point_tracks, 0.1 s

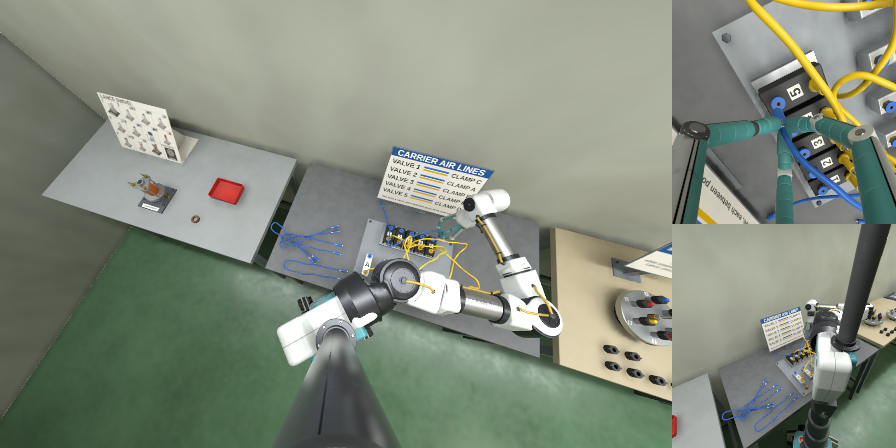R 482 44 1039, -18 42 89, -94 20 -29, 3, tips 0 -10 199, 6 4 200, -5 4 199. Base. Head -28 69. Camera 1138, -1 -36 -93
0: (458.4, 221.5, 0.932)
1: (442.9, 232.2, 1.042)
2: (438.9, 233.2, 1.036)
3: (0.000, -0.010, 0.199)
4: (0.006, 0.004, 0.200)
5: (-0.005, 0.004, 0.199)
base: (0.000, 0.000, 0.000)
head: (-0.482, 1.200)

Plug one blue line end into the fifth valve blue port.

0: (456.0, 224.1, 0.948)
1: (440.0, 233.6, 1.060)
2: (435.7, 234.7, 1.051)
3: (0.000, 0.003, 0.194)
4: (-0.011, -0.007, 0.193)
5: (0.010, -0.006, 0.192)
